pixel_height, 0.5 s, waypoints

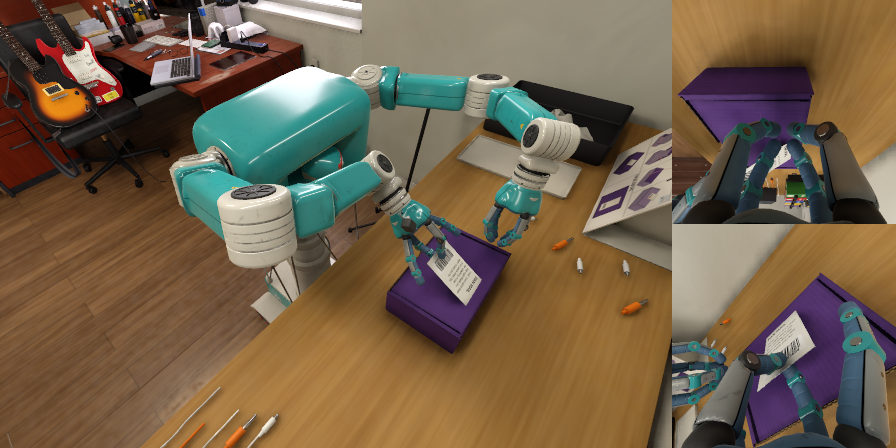R 177 539 403, 61 61 -50, -47 79 40, 0, tips 0 -5 120, 75 0 122, 0 2 121, -75 0 122. L 313 547 448, -23 94 -27, 97 25 4, 14, tips 0 14 123, 13 0 123, 0 -13 123, -14 0 123. Base. Camera 672, -4 73 68, 100 6 0

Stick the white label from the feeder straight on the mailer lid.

R430259105t500527475i500500500m500463455r500500500 L475271108500500500499t500499499i501500500m500500500r500500500
